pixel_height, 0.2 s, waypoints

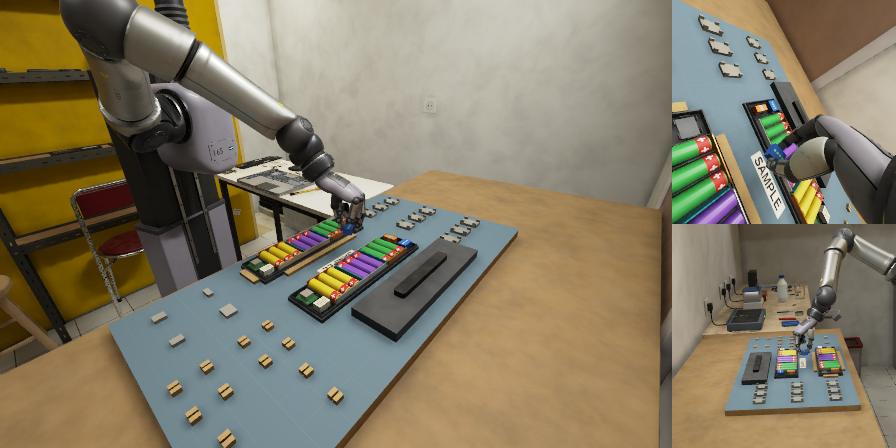R 13 273 547, -2 100 0, 93 1 -38, 5, tips 13 28 104, 13 53 105, 6 38 53, -9 36 47. Base. Camera 350, -2 44 90, 100 4 0

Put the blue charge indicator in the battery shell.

R349213070500532499495t501511496i502489497m500500500r500500500 B500500500
